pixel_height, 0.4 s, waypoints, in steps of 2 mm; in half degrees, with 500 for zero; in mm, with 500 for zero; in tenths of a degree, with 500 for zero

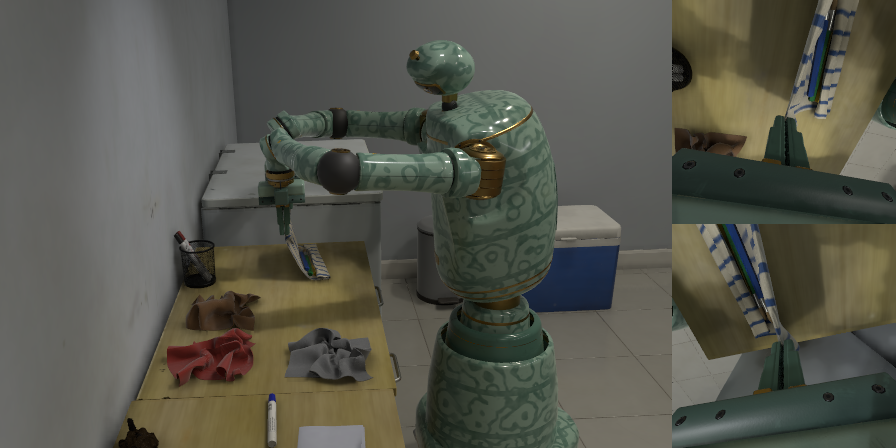R -146 593 1890, 1 100 1, -100 1 -4, 3. L -143 598 1699, 2 100 1, 100 -2 5, 2. Base. Camera 1482, -1 33 94, 100 3 0

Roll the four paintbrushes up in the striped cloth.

R274212433500500500501 L271237432499500500502 B500500500
